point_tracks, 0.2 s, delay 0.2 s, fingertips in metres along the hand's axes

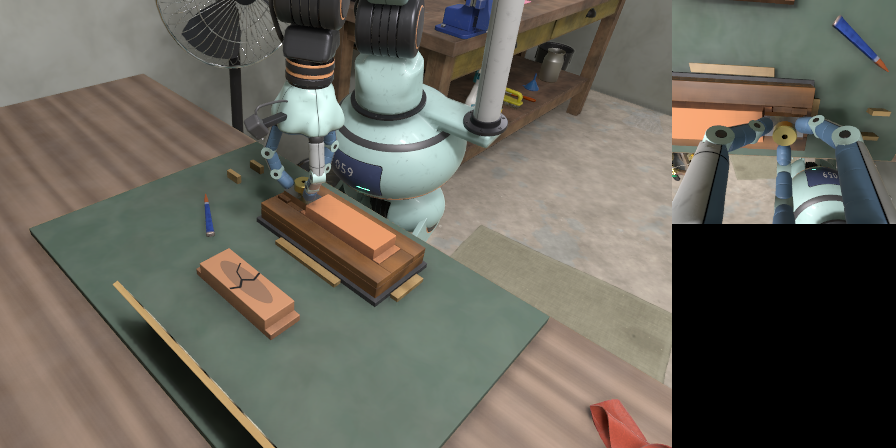R -45 -60 710, -8 79 61, -33 -60 73, 31, tips 0 -23 147, 20 12 147, -20 12 147. Base. Camera 468, 7 -79 -61
0: (307.2, 101.2, 0.637)
1: (308.7, 190.4, 0.691)
2: (298.5, 171.3, 0.728)
3 thumb: (0.000, -0.023, 0.147)
4 index: (0.020, 0.012, 0.147)
5 middle: (-0.020, 0.012, 0.147)
base: (0.000, 0.000, 0.000)

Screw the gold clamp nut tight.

0: (307.0, 101.6, 0.637)
1: (321.8, 186.0, 0.703)
2: (285.4, 176.1, 0.717)
3 thumb: (0.000, -0.025, 0.147)
4 index: (0.023, 0.013, 0.147)
5 middle: (-0.022, 0.013, 0.147)
